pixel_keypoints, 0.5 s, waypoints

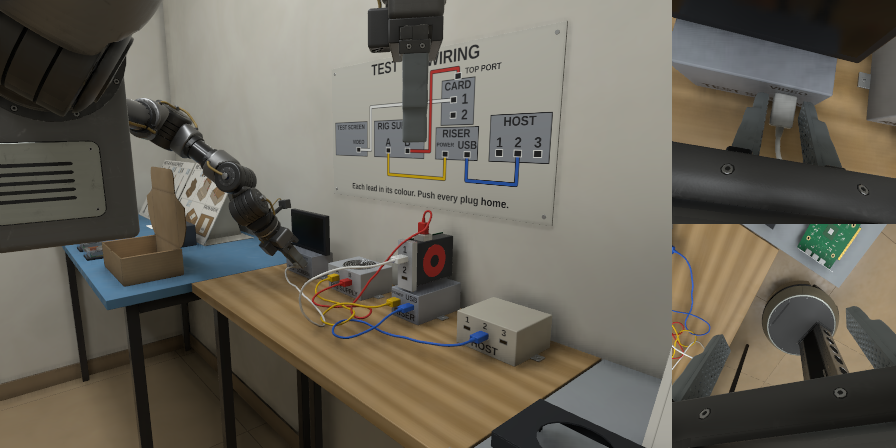R 79 -96 459, 2 98 19, -16 19 -97, 110. L -100 99 1202, 53 67 52, 60 14 -79, 30. Camera 375, -2 -98 -19

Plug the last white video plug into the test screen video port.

R578167500 L429498490
